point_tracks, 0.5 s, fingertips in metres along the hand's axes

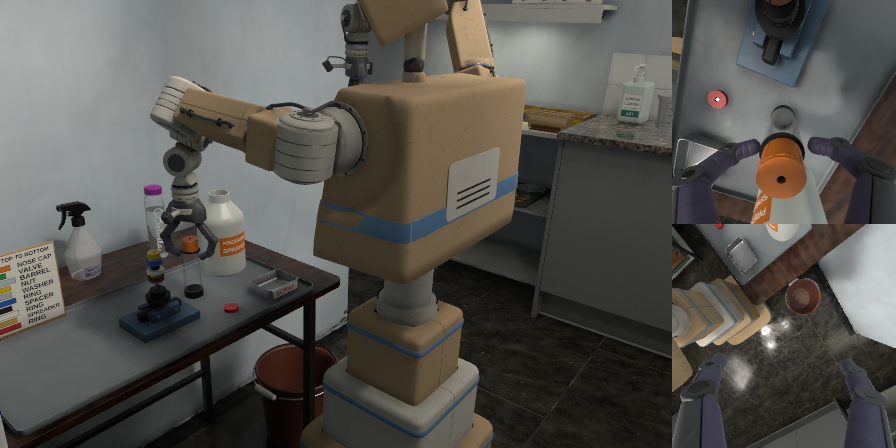R 49 -281 1440, -2 94 35, -21 -35 91, 126, tips 0 -74 146, 0 74 147. L -342 78 1308, -2 94 35, -96 -12 25, 48, tips 0 33 132, 0 -32 133. Base. Camera 645, 2 -94 -35
0: (355.4, 66.3, 1.398)
1: (361.1, 119.4, 1.373)
2: (347.2, 109.8, 1.507)
3 thumb: (0.000, -0.074, 0.146)
4 index: (0.000, 0.074, 0.147)
10: (185.6, 208.1, 1.266)
11: (176.5, 254.5, 1.317)
12: (202.5, 258.3, 1.300)
13 thumb: (0.000, 0.033, 0.132)
14 index: (0.000, -0.032, 0.133)
base: (0.000, 0.000, 0.000)

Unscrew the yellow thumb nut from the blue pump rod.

0: (355.7, 66.3, 1.398)
1: (361.3, 119.4, 1.373)
2: (347.4, 109.8, 1.507)
10: (179.8, 174.9, 1.224)
11: (175.0, 222.0, 1.289)
12: (193.1, 230.1, 1.243)
13 thumb: (0.000, 0.035, 0.133)
14 index: (0.000, -0.035, 0.133)
